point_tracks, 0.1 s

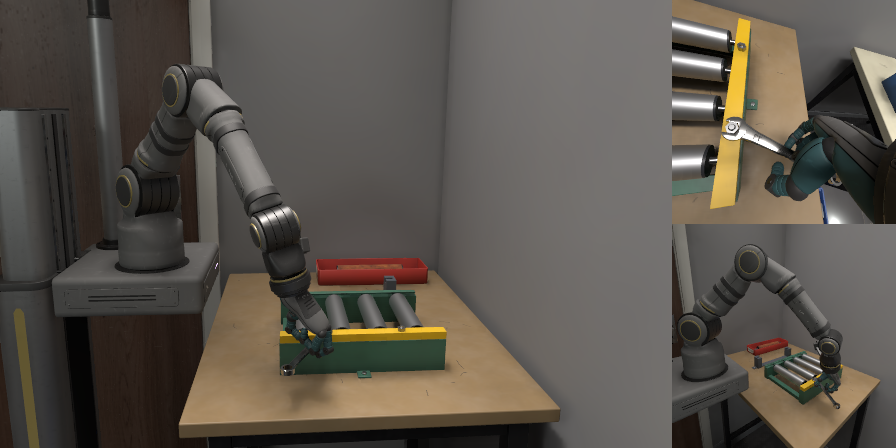R -55 205 907, -27 76 59, 75 55 -37, 12, tips 15 24 90, 14 60 91, 5 36 60. Base. Camera 465, 1 -98 -21
0: (320.1, 296.1, 0.836)
1: (295.3, 339.2, 0.913)
2: (309.2, 351.2, 0.901)
3: (0.015, 0.024, 0.090)
4: (0.014, 0.060, 0.091)
5: (0.005, 0.036, 0.060)
base: (0.000, 0.000, 0.000)

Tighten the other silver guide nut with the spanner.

0: (303.2, 296.4, 0.839)
1: (288.5, 337.6, 0.923)
2: (298.5, 349.5, 0.908)
3: (0.015, 0.023, 0.090)
4: (0.014, 0.053, 0.091)
5: (0.005, 0.036, 0.062)
